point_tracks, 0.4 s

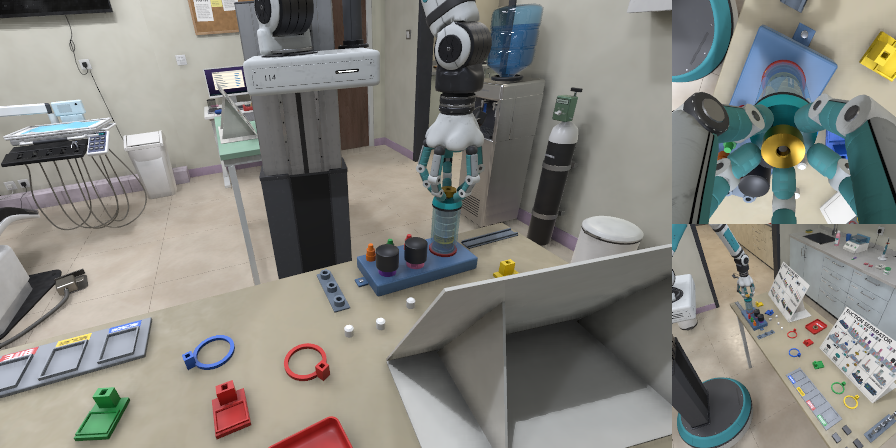R 222 -68 687, 7 87 48, -17 49 -86, 36, tips 0 -26 147, 24 -8 146, 15 21 146, -15 21 146, -24 -8 146. Base. Camera 1319, -7 -87 -48
0: (453.6, 127.2, 0.630)
1: (446.1, 183.0, 0.711)
2: (449.3, 194.3, 0.664)
3: (0.000, -0.026, 0.147)
4: (0.024, -0.008, 0.146)
5: (0.015, 0.021, 0.146)
6: (-0.015, 0.021, 0.146)
7: (-0.024, -0.008, 0.146)
base: (0.000, 0.000, 0.000)

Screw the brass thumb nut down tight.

0: (453.4, 127.3, 0.630)
1: (435.7, 184.8, 0.707)
2: (459.9, 192.6, 0.667)
5: (0.016, 0.021, 0.146)
6: (-0.015, 0.020, 0.146)
7: (-0.025, -0.008, 0.147)
